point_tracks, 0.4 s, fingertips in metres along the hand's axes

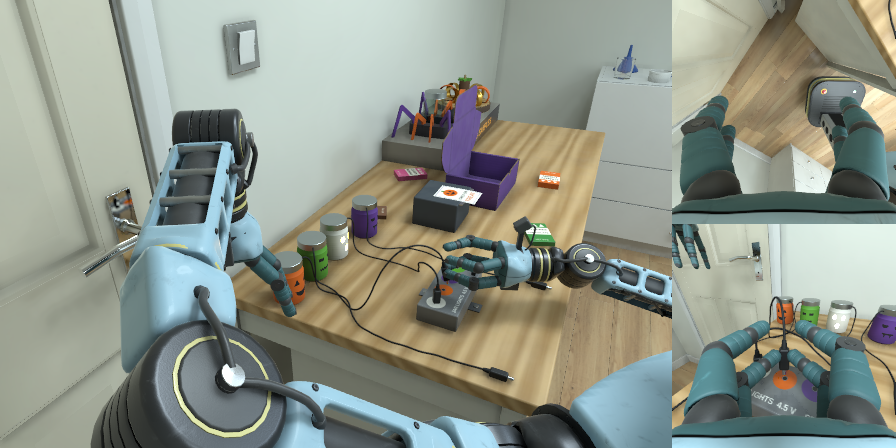R 208 68 870, -99 -3 10, 10 -47 87, 25, tips 18 -22 131, 19 19 131, -19 11 130, -19 -11 130. L -128 106 621, 2 88 47, 98 -12 18, 112, tips 19 66 131, 19 -66 131, -19 -66 131, -19 66 131. Base. Camera 576, -2 -88 -47
0: (519.3, 263.3, 0.858)
1: (451.7, 267.8, 0.851)
2: (449.1, 254.2, 0.890)
3 thumb: (0.018, -0.022, 0.131)
4 index: (0.019, 0.019, 0.131)
5 middle: (-0.019, 0.011, 0.130)
6 ring: (-0.019, -0.011, 0.130)
10: (222.8, 223.1, 0.564)
11: (286.3, 297.8, 0.632)
12: (182.2, 313.3, 0.609)
13 thumb: (0.019, 0.066, 0.131)
14 index: (0.019, -0.066, 0.131)
15 middle: (-0.019, -0.066, 0.131)
16 ring: (-0.019, 0.066, 0.131)
base: (0.000, 0.000, 0.000)

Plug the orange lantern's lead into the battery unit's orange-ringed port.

0: (517.5, 267.3, 0.862)
1: (450.3, 271.1, 0.853)
2: (447.7, 257.3, 0.893)
5 middle: (-0.019, -0.036, 0.083)
6 ring: (-0.019, 0.036, 0.083)
10: (222.9, 223.1, 0.564)
11: (286.3, 297.9, 0.632)
12: (182.2, 313.3, 0.609)
